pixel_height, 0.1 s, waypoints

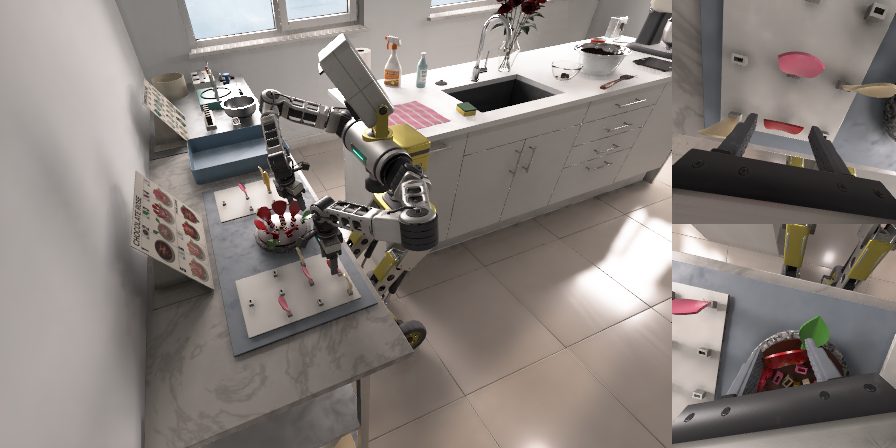R -187 797 1062, 16 97 17, 74 -1 -67, 58. L -62 809 770, 1 100 0, -38 0 93, 72. Base. Camera 895, -3 65 76, 100 5 0

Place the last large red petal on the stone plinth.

R296205090500501500496 L329265066500500501500 B500500500
